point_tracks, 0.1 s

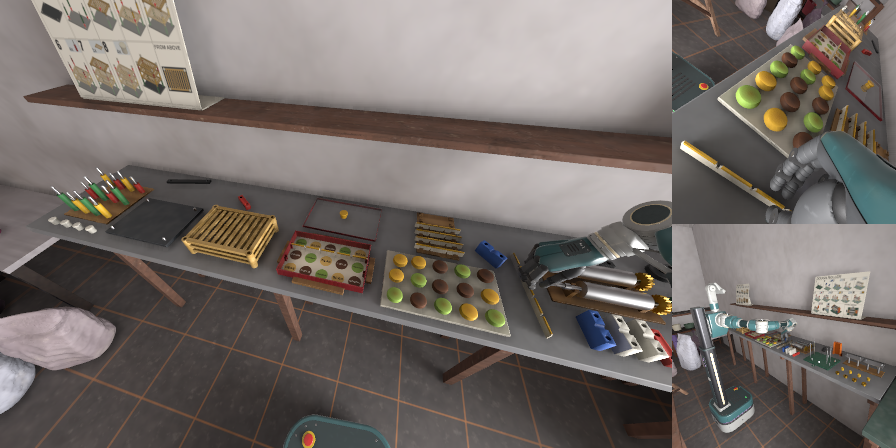R 494 144 552, 6 71 70, -98 -8 16, 13, tips 15 33 124, 23 61 125, 6 60 125, -10 40 66, -21 39 60. Base. Head 9 46. Camera 542, 0 -70 -72
0: (569.3, 251.2, 0.468)
1: (544.4, 282.7, 0.549)
2: (529.4, 281.1, 0.555)
3: (0.015, 0.033, 0.124)
4: (0.023, 0.061, 0.125)
5: (0.006, 0.060, 0.125)
6: (-0.010, 0.040, 0.066)
7: (-0.021, 0.039, 0.060)
base: (0.000, 0.000, 0.000)
head: (0.149, 0.798)

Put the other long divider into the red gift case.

0: (567.2, 251.9, 0.471)
1: (542.9, 283.2, 0.552)
2: (528.0, 281.7, 0.558)
